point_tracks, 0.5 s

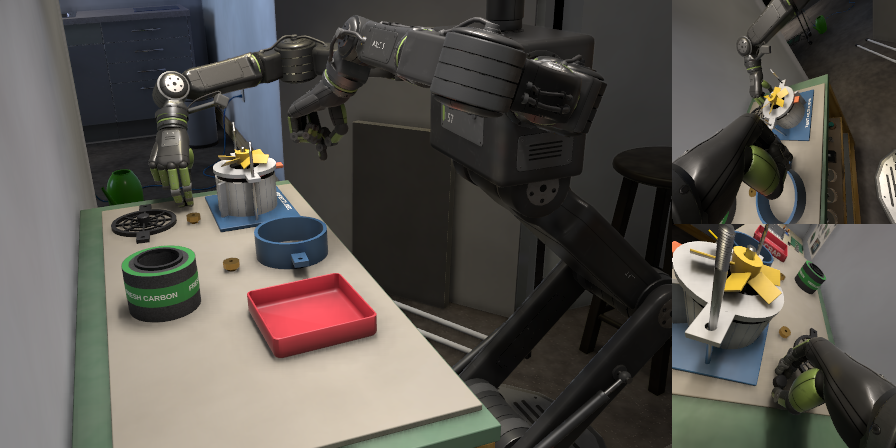R -299 -52 1382, 9 92 38, 4 38 -92, 18, tips 15 29 124, 24 61 125, 6 63 125, -10 43 56, -22 41 51. L -24 -119 1177, 4 92 39, 79 21 -57, 0, tips 21 -44 80, 18 -46 124, 6 -44 74, -10 -40 66, -22 -39 60. Base. Camera 486, -4 -92 -38
0: (175.0, 138.8, 1.336)
1: (187.0, 193.6, 1.400)
2: (183.9, 200.2, 1.364)
3: (0.015, 0.029, 0.124)
4: (0.024, 0.061, 0.125)
5: (0.006, 0.063, 0.125)
6: (-0.010, 0.043, 0.056)
7: (-0.022, 0.041, 0.051)
10: (317.4, 82.7, 1.130)
11: (325.4, 153.9, 1.171)
12: (316.2, 152.1, 1.183)
13: (0.021, -0.044, 0.080)
14: (0.018, -0.046, 0.124)
15: (0.006, -0.044, 0.074)
16: (-0.010, -0.040, 0.066)
17: (-0.022, -0.039, 0.060)
base: (0.000, 0.000, 0.000)

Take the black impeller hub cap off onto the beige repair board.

0: (175.0, 138.6, 1.337)
1: (187.6, 192.0, 1.408)
2: (183.2, 201.4, 1.357)
3: (0.015, 0.021, 0.124)
4: (0.024, 0.071, 0.125)
5: (0.006, 0.070, 0.125)
6: (-0.010, 0.040, 0.065)
7: (-0.021, 0.039, 0.058)
10: (317.4, 82.6, 1.130)
11: (325.4, 153.9, 1.172)
12: (316.2, 152.1, 1.183)
13: (0.022, -0.045, 0.081)
14: (0.017, -0.047, 0.124)
